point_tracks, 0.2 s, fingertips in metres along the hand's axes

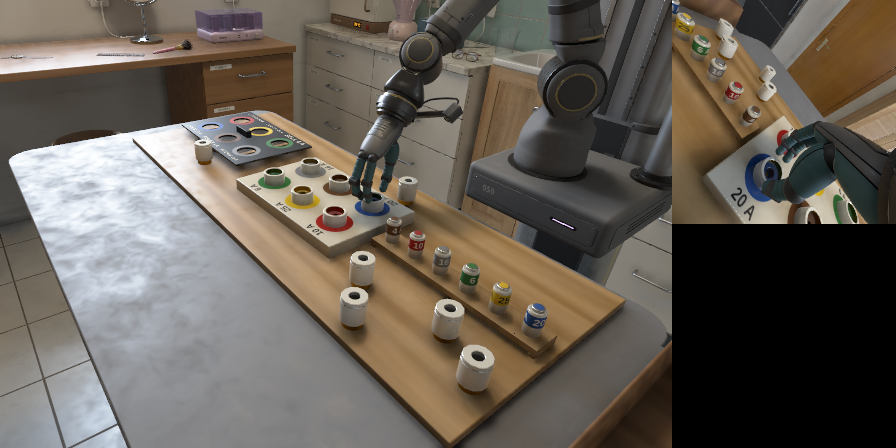R 62 -54 755, -5 86 51, -68 35 -65, 34, tips 12 16 105, 20 62 105, 5 62 105. Base. Camera 408, 4 -86 -52
0: (380.7, 116.8, 0.693)
1: (383.8, 184.4, 0.773)
2: (362.7, 194.7, 0.738)
3 thumb: (0.012, 0.016, 0.105)
4 index: (0.020, 0.062, 0.105)
5 middle: (0.005, 0.062, 0.105)
base: (0.000, 0.000, 0.000)

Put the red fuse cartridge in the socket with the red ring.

0: (382.3, 115.6, 0.689)
1: (385.2, 183.7, 0.768)
2: (364.1, 194.0, 0.733)
